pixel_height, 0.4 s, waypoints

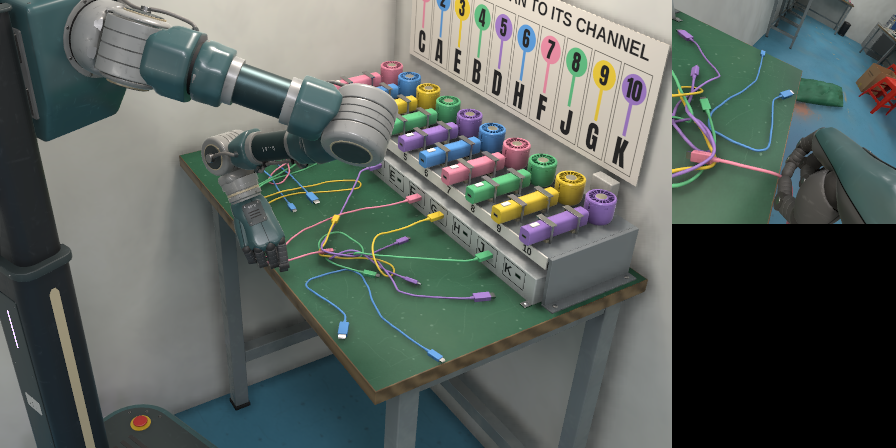R -102 868 1183, 17 98 13, 37 6 -93, 0, tips 18 46 107, 19 58 108, 6 45 62, -10 43 56, -22 42 51. Base. Camera 892, 0 55 83, 100 0 0

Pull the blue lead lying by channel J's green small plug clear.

R278264024500500499501t503520484i504481487m500500500r500500500l500500500 B500500499
